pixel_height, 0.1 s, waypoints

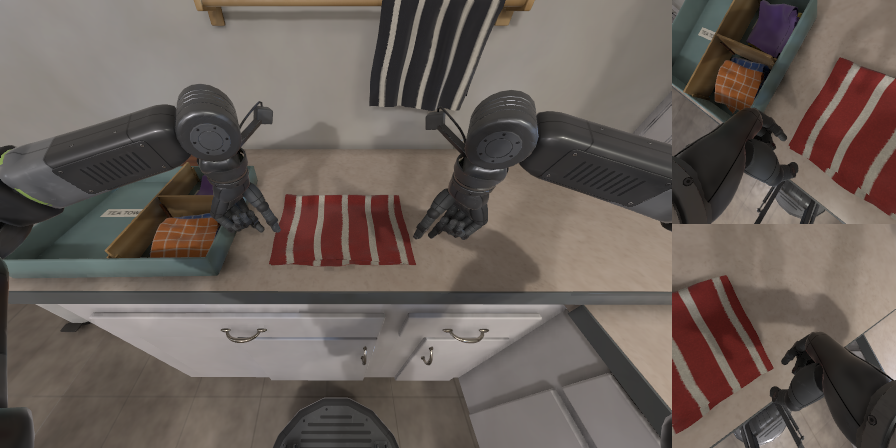R 183 326 311, -46 88 -12, 77 46 44, 24, tips 15 20 124, 15 75 126, 7 43 75, -10 40 66, -22 39 59. L -143 323 326, 46 88 -11, 77 -46 -43, 24, tips 15 -20 125, 15 -74 126, 7 -44 75, -10 -40 66, -22 -39 59. Base. Head 0 42. Camera 430, 0 70 72, 100 0 0

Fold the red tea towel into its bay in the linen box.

R426230106505487494502t500498500i500502500m500500500r500500500l500500500 L267219110504514505502t500501500i500499500m500500500r500500500l501500499 B500500500 E500496
